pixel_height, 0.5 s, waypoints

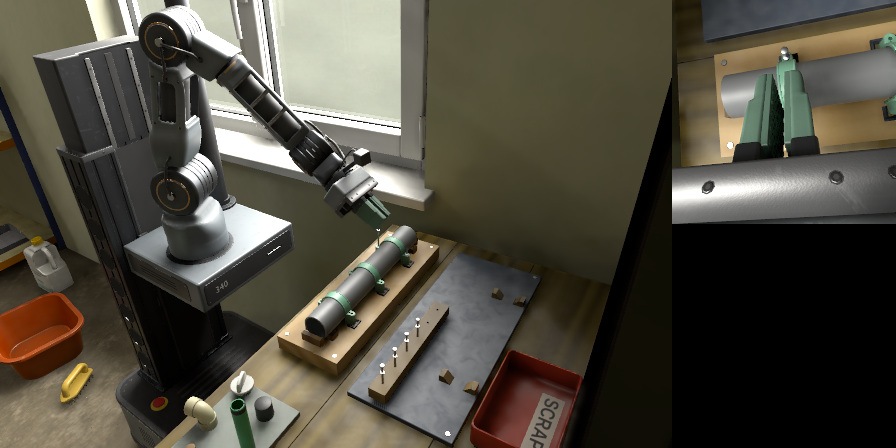R 49 504 851, 67 58 -47, -58 0 -82, 6. Base. Camera 612, -4 51 86, 100 7 0

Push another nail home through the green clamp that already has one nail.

R378222097500500500494
